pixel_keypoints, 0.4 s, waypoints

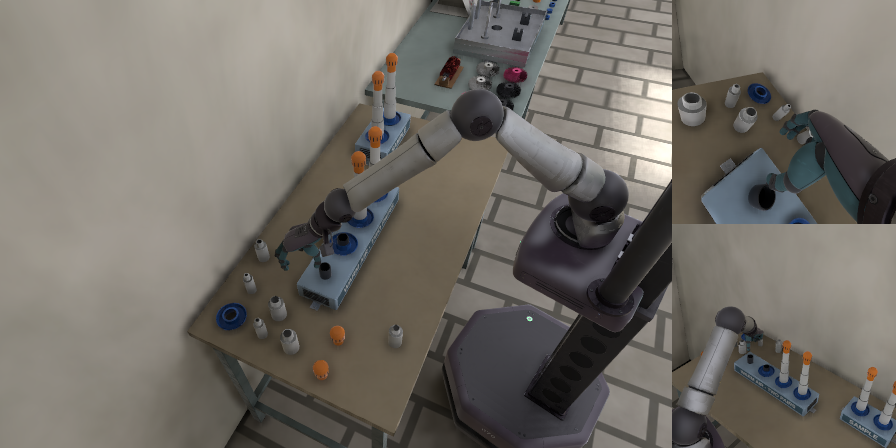R -91 105 1232, 6 66 75, -100 0 8, 64, tips 15 7 124, 24 86 126, 7 87 125, -10 40 66, -21 39 59. Base. Camera 1884, -6 -64 -77

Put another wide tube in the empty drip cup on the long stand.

R429564478454602484420606479t500500500i500501500m500500500r500500499l501499500
